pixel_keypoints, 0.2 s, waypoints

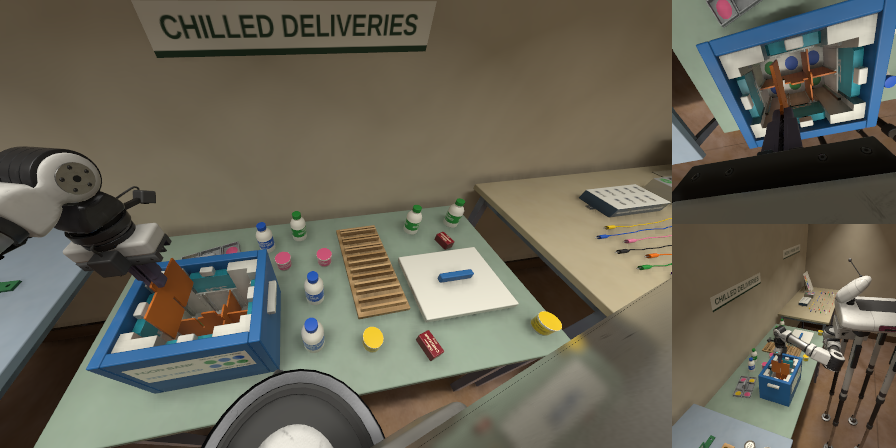R -338 106 421, 1 73 68, 99 -12 11, 3. Base. Camera 660, 0 -72 -70

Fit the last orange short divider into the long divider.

R293540577327598563336596562 B500500500
